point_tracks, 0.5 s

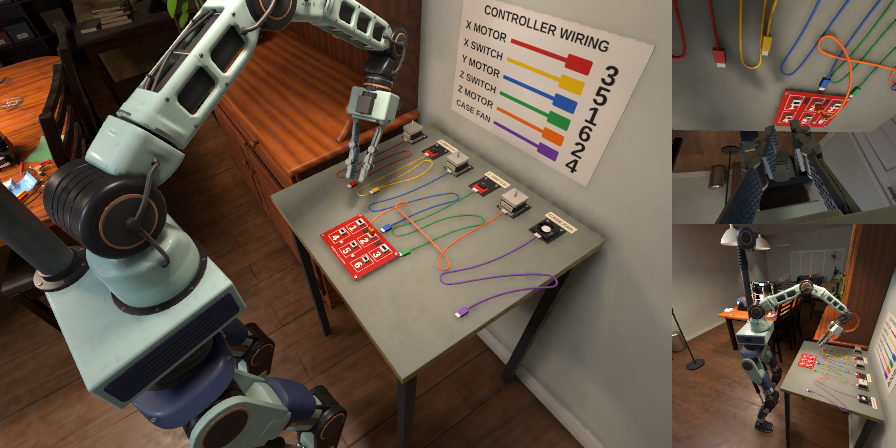R 51 -123 881, -21 94 26, 85 31 -43, 21. Base. Camera 1507, -12 -67 -73
0: (368.9, 118.6, 0.850)
1: (349.3, 168.4, 0.890)
2: (364.6, 172.8, 0.872)
base: (0.000, 0.000, 0.000)

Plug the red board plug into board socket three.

0: (368.8, 118.6, 0.850)
1: (349.4, 168.4, 0.890)
2: (364.6, 172.8, 0.872)
base: (0.017, 0.084, -0.116)
